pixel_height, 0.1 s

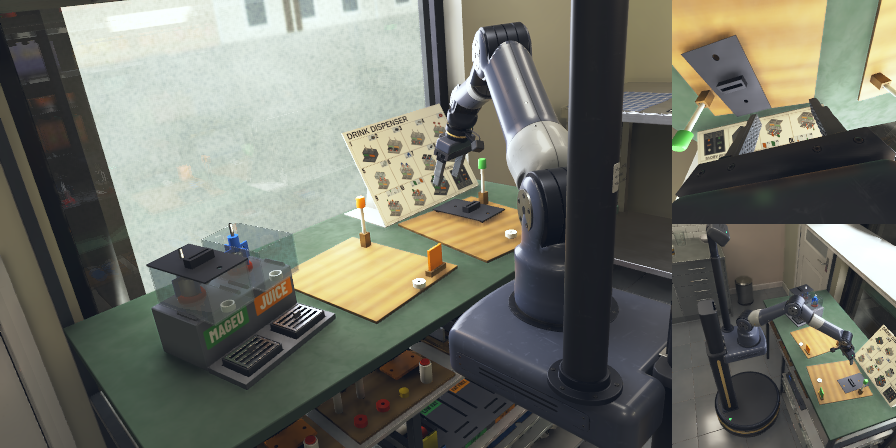R 245 467 1436, -23 94 24, -74 -1 -67, 72. Base. Camera 620, -5 37 93, 99 13 0

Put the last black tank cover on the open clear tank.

R458176136501501500500 B500500500
